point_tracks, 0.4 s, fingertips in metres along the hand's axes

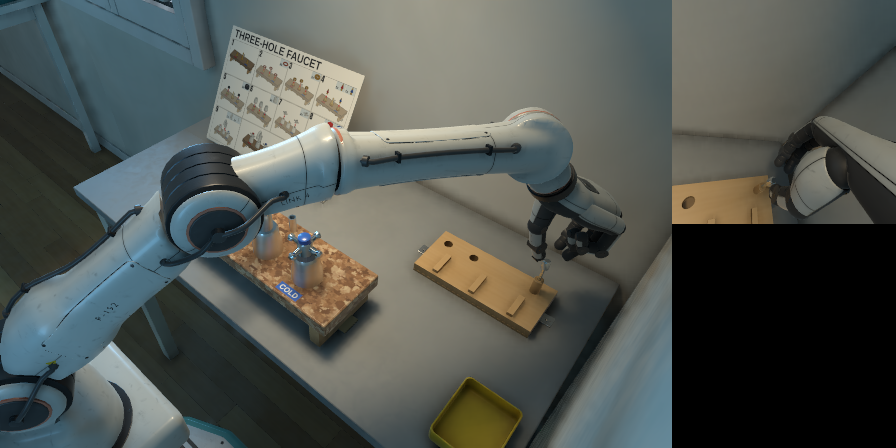R 379 44 860, 0 72 70, 97 -17 18, 28, tips 22 42 176, 34 91 178, 9 91 178, -14 57 93, -30 56 84. Base. Camera 777, -1 -71 -70
0: (575.9, 196.1, 0.776)
1: (540.0, 250.5, 0.856)
2: (564.6, 245.5, 0.864)
3 thumb: (0.022, 0.042, 0.176)
4 index: (0.034, 0.091, 0.178)
5 middle: (0.009, 0.091, 0.178)
6 ring: (-0.014, 0.057, 0.093)
7 little: (-0.030, 0.056, 0.084)
base: (0.000, 0.000, 0.000)

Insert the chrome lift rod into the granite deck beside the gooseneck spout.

0: (574.6, 197.3, 0.778)
1: (538.9, 251.1, 0.858)
2: (563.6, 246.1, 0.866)
3 thumb: (0.022, 0.042, 0.177)
5 middle: (0.009, 0.092, 0.178)
7 little: (-0.030, 0.056, 0.083)
